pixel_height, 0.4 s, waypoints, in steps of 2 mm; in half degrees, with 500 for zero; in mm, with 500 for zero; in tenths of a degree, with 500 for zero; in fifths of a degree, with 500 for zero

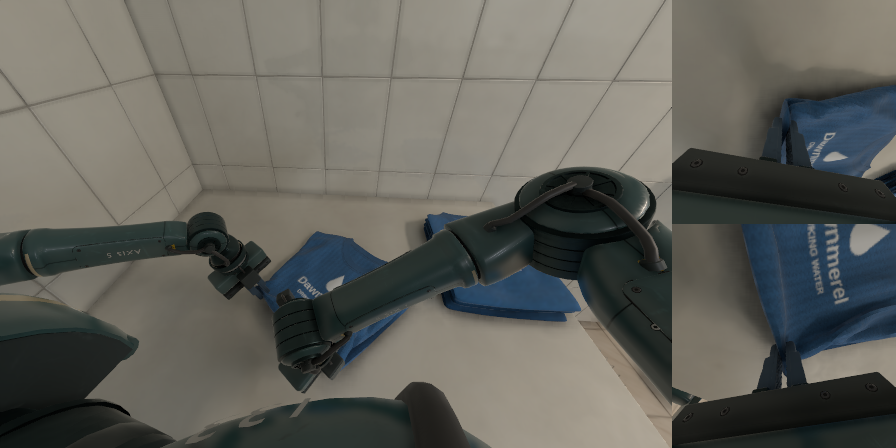R -20 486 184, 11 97 22, 65 -23 72, 8. L -176 484 331, 23 97 11, 66 -23 71, 8. Base. Head 18 40. Camera 1337, 0 64 77, 100 0 0

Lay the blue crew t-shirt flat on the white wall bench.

R318368417499500502499 L256298418499500502501 B500500500 E500500
